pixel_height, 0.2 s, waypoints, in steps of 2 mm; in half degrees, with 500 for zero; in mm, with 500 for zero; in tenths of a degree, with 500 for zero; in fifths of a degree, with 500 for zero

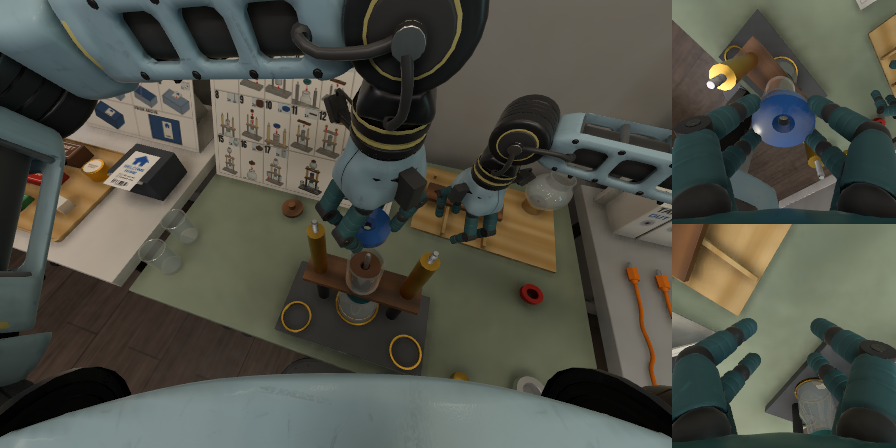R 239 445 280, -1 100 0, 26 0 -97, 46, tips 19 -31 131, 19 31 131, -19 31 131, -19 -31 131. L 40 277 175, -1 100 1, 86 0 50, 39, tips 19 27 130, 19 -28 131, -19 -29 131, -19 28 131. Base. Head 0 58. Camera 1335, 0 85 53, 100 0 0

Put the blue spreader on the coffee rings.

R455222445500500500501t500500499i500500500m500500500r500500500 L370242519499498500485t500489497i500518495m500520494r500482495 B500501500 E499499
